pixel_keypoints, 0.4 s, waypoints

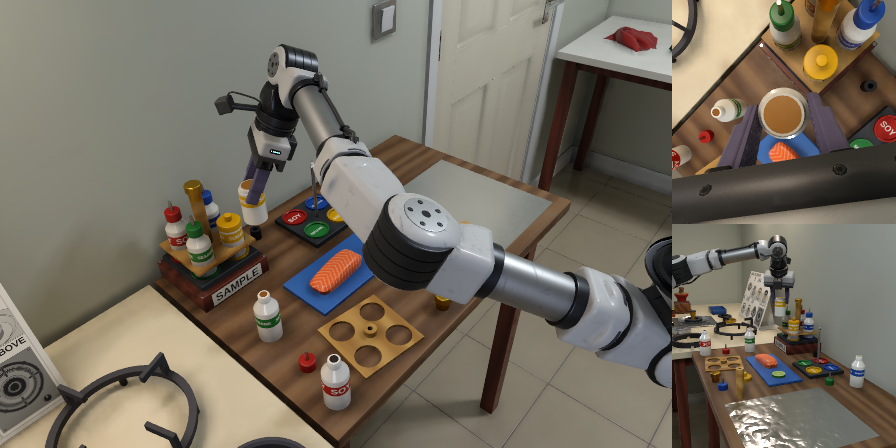R -148 -61 912, -37 80 48, -25 -58 78, 43. Base. Camera 735, -5 -79 -62

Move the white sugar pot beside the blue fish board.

R438428512418526516415498509 B500500500
